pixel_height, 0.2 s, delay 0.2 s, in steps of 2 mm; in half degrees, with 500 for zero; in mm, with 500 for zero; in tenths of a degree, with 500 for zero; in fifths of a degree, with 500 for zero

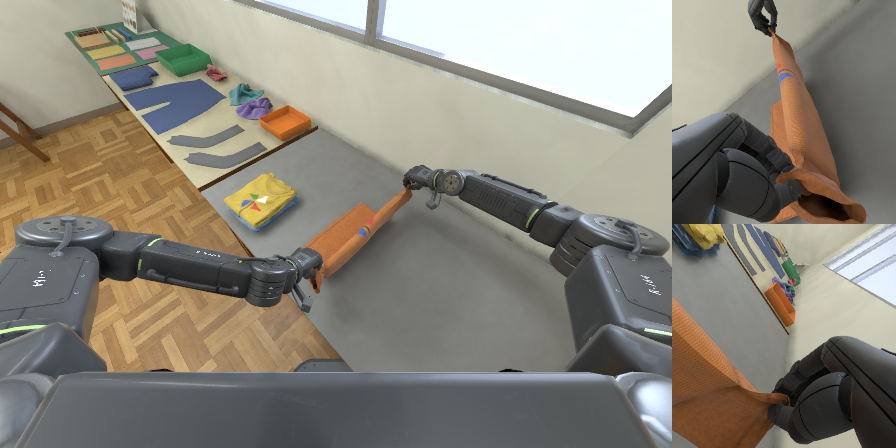R 251 551 548, 1 93 38, -67 -27 69, 0, tips 13 37 102, 18 47 105, 3 46 104, -11 42 102, -24 43 91. L -59 558 240, 5 100 8, -50 9 -86, 0, tips 13 -37 102, 17 -50 106, 4 -48 104, -11 -43 102, -23 -46 92. Base. Head 0 54. Camera 1501, 0 82 58, 100 0 0

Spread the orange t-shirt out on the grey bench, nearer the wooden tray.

R406192459t501511495i499492497m500497499r500501500l500500500 L314276455t501490496i500511496m500504498r500500500l500500500 B500500500
